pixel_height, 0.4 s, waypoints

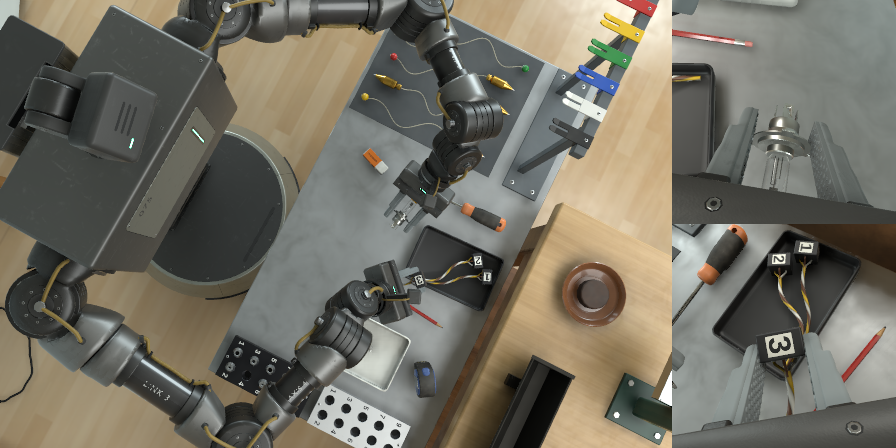R 175 1315 9, 64 73 22, 32 1 -95, 31. L 147 1344 138, -45 71 -55, -78 0 63, 41. Base. Camera 1436, 1 100 9, 100 -1 0

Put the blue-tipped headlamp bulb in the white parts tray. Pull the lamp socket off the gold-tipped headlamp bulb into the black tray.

R457288116499554498488 L399218092500500500485 B500500500
